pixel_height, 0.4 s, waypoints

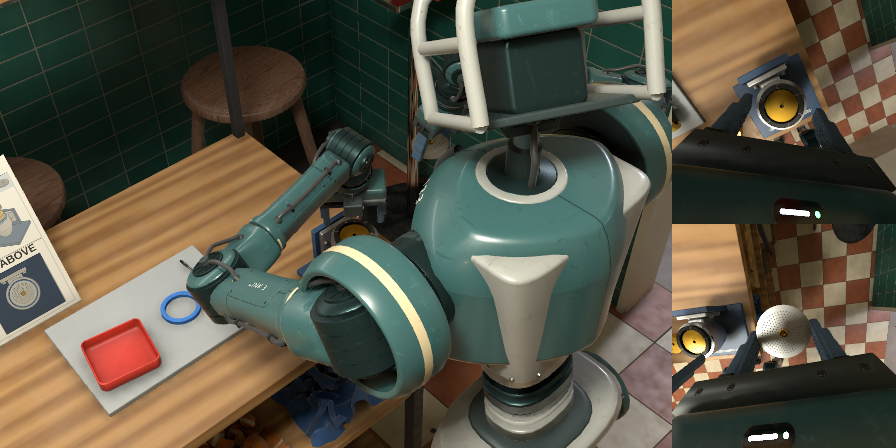R 130 982 1240, -20 96 20, 70 0 71, 68. L -19 1024 1095, 0 95 31, 100 -1 2, 84. Base. Camera 1172, -3 69 72, 100 5 0

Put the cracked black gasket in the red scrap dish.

R431143190500500500491 L353229115500500500500 B500500500
